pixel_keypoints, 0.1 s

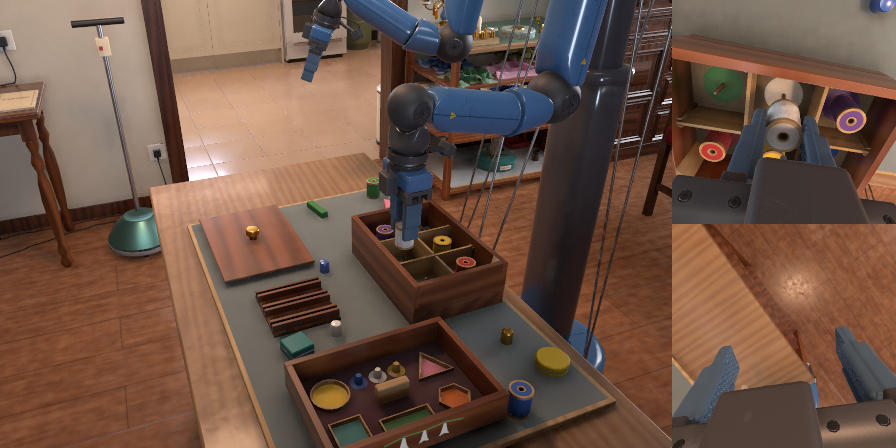R -68 -402 1542, -32 81 50, 9 -50 86, 94. L 122 7 1052, 2 87 50, -37 -45 81, 33. Base. Camera 1436, -2 -87 -50

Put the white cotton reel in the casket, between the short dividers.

L570427509561507506573525511 B500500500
